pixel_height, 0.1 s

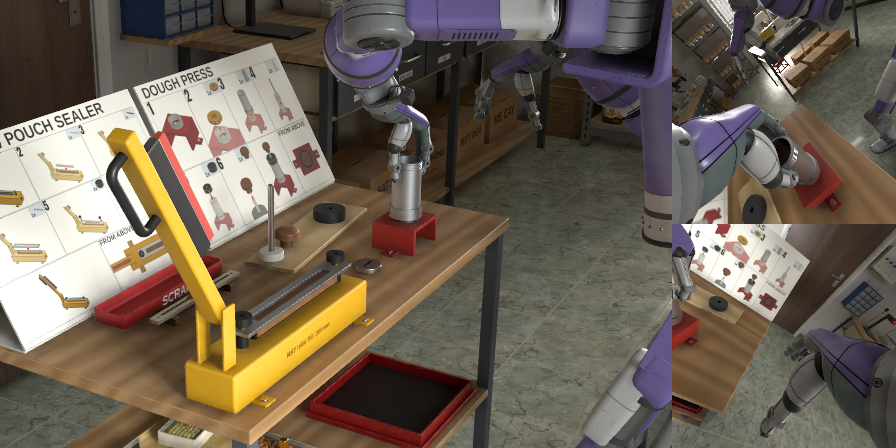R 322 563 1987, 0 100 0, -82 0 57, 96, tips 15 -12 123, 21 106 124, 4 106 125, -13 107 122. L 128 602 1800, -1 100 -1, -63 -1 -78, 43, tips 15 -17 124, 24 -75 126, 6 -75 126, -11 -43 55. Base. Camera 737, 0 36 93, 100 -1 0

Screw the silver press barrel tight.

R506118174 L406169135500551499485t500481497i498510498m500510497r500500500 B500500500
